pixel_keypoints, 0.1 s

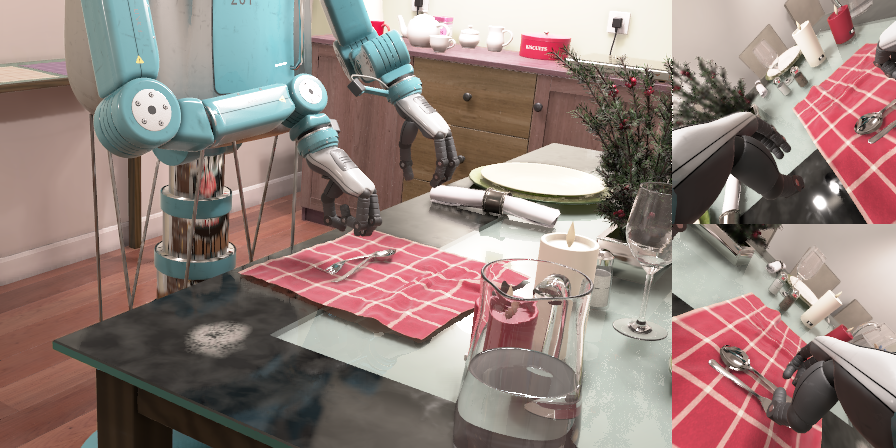R 19 19 1377, -7 95 30, 76 25 -60, 8, tips 18 31 106, 18 63 107, 7 43 74. L 150 -83 1529, -7 95 30, -81 -22 54, 38, tips 15 -20 124, 21 -73 126, 4 -73 125. Base. Camera 490, 6 -95 -30

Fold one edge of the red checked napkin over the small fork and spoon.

R490401489480511488490517490t500500500i500500500m500500500 L592324500572422499599432501t500500500i500500500m500500500 B500500500
